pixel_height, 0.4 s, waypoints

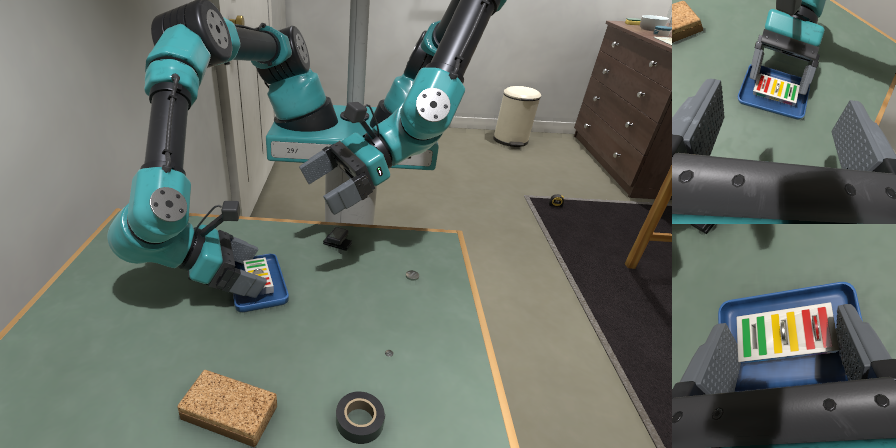R -136 501 609, 79 57 24, 29 -1 -96, 81. L -15 360 654, -83 41 -37, -42 -2 91, 94. Camera 537, 1 55 83, 100 -2 0

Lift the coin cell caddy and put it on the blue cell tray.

R250272028500500501489 L321185178500500500500
